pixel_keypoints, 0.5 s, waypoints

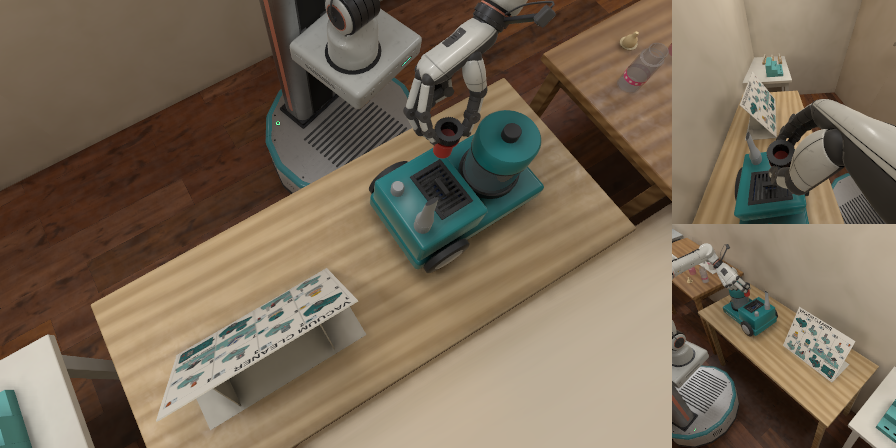R 217 -181 879, 13 81 57, -99 17 -1, 43, tips 21 34 176, 34 97 177, 9 100 178, -14 61 80, -31 60 72. Base. Camera 1133, -4 -34 -94

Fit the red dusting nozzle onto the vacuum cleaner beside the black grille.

R564325564576407557553412558t502524494i499488497m500487496r500500500l501499500 B500500500
